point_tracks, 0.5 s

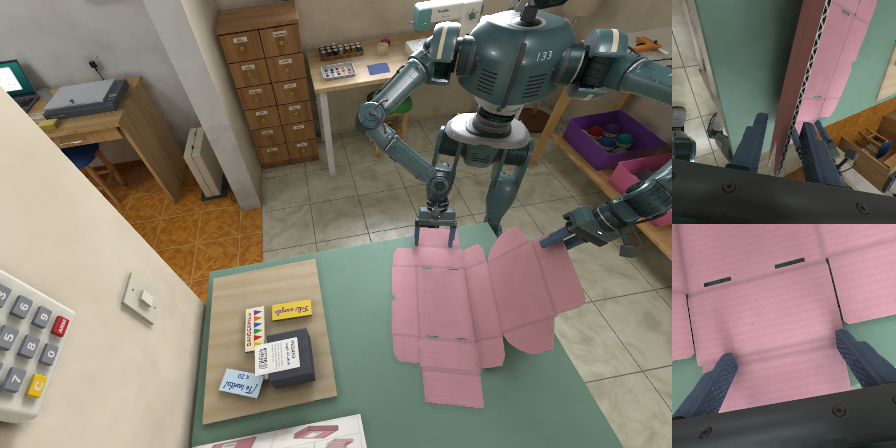R 331 64 1085, 2 92 39, -99 -4 14, 100. L 546 55 809, -46 51 72, -88 -36 -30, 33. Base. Camera 1727, -8 -63 -78
0: (436.0, 208.7, 1.038)
1: (450.7, 242.6, 1.077)
2: (414.3, 241.0, 1.093)
10: (600.7, 220.2, 0.722)
11: (543.3, 241.3, 0.801)
12: (557.5, 248.4, 0.817)
base: (0.000, 0.000, 0.000)

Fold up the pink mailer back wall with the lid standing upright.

0: (434.9, 210.9, 1.047)
1: (449.9, 244.0, 1.086)
2: (413.8, 242.9, 1.103)
10: (581.2, 230.5, 0.752)
11: (530.1, 251.0, 0.834)
12: (539.5, 255.5, 0.844)
